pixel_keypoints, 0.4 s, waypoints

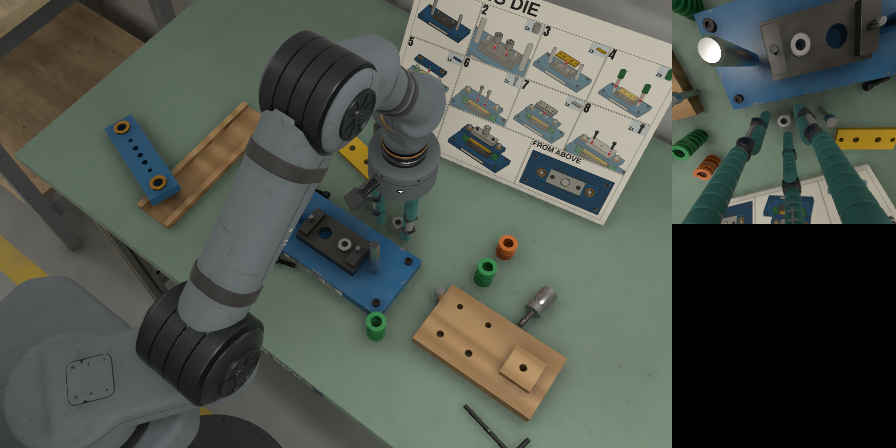R 102 -7 1070, 4 48 87, -99 -10 11, 42. Camera 970, -4 -48 -88

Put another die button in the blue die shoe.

R564435503580497502542490503
